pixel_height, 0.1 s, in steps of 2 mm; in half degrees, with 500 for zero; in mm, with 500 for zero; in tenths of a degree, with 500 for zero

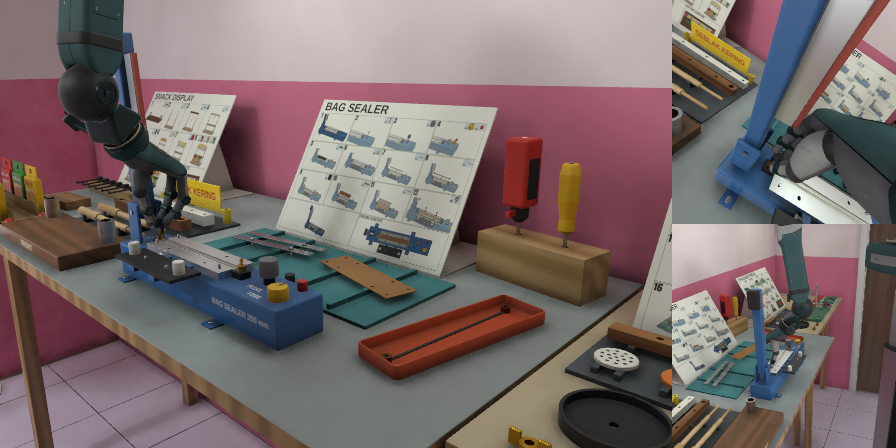R -291 234 916, -16 98 14, 73 2 69, 8, tips 15 36 125, 24 58 126, 6 58 124. Base. Camera 1138, 0 26 96, 100 1 0

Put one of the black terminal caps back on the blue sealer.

R157216451499498500492t502510497i498493498m500498500 B500500500
